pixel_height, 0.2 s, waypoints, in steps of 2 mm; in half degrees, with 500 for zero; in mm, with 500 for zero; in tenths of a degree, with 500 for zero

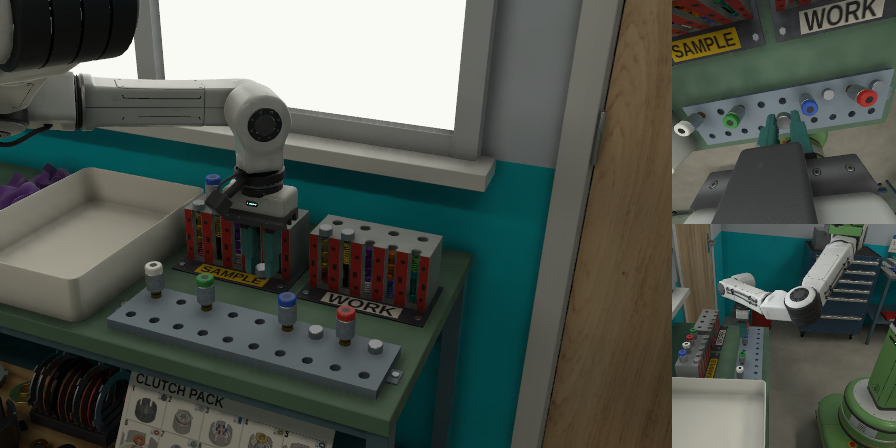R -97 522 937, 0 100 0, 93 0 -37, 20. Base. Camera 1434, 1 44 90, 100 -2 0

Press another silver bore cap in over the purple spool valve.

R281234477500500500490 B500500500
